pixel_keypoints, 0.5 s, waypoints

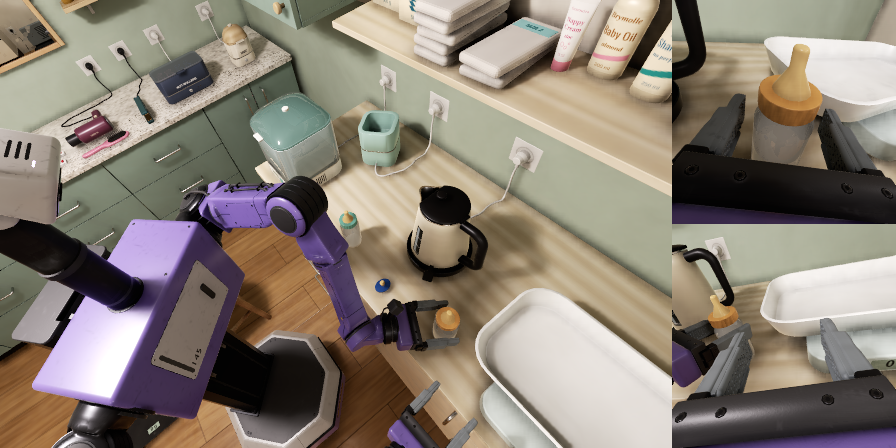R 217 343 623, 77 -50 40, 64 56 -53, 72. L 258 229 769, 100 -7 5, 9 81 -58, 77. Camera 878, -18 -57 -81

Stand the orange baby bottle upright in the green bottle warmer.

R570843500594740500634803500 L558649496612664508603621486
